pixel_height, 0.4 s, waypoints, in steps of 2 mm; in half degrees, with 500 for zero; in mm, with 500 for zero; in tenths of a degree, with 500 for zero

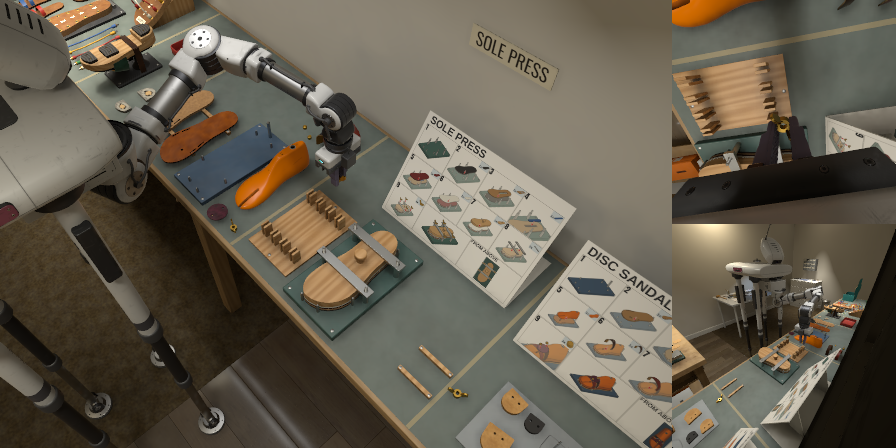R -5 1055 923, 0 100 1, 69 -1 72, 16. Base. Camera 2043, -1 80 59, 100 1 0

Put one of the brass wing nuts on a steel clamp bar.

R356210486500489499484 B500500500
